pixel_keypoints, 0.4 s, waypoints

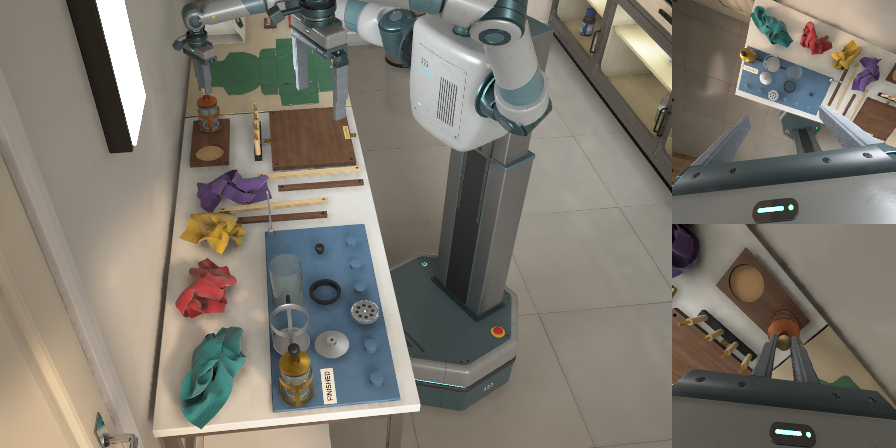R -447 -462 2321, 1 75 67, -70 -47 54, 25. L -32 -256 1378, 1 74 67, -56 -55 62, 128. Base. Camera 1377, -1 -74 -67

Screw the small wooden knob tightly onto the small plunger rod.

R364249500377299502361294497 L481229500 B500500500
